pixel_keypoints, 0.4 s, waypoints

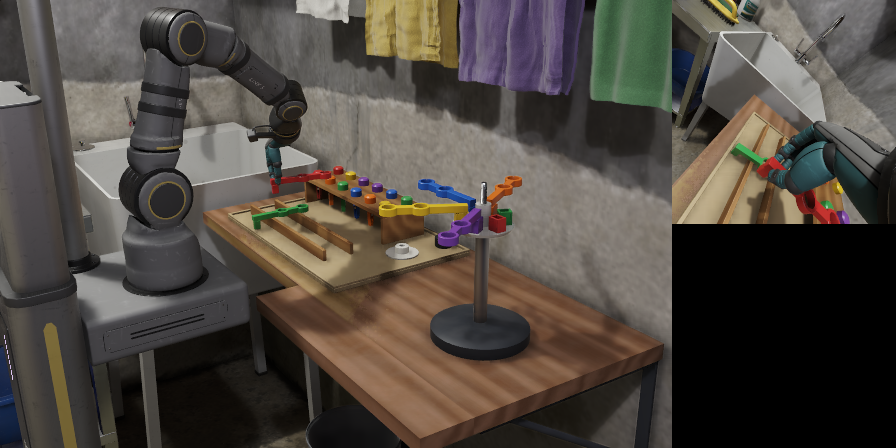R -128 -98 1725, 4 94 35, -29 -32 90, 8, tips 12 29 104, 17 48 105, 3 49 105. Base. Camera 632, -3 -94 -34

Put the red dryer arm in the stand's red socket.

R437348498442432500441429496t502513496i500492496m500496498 B501501500
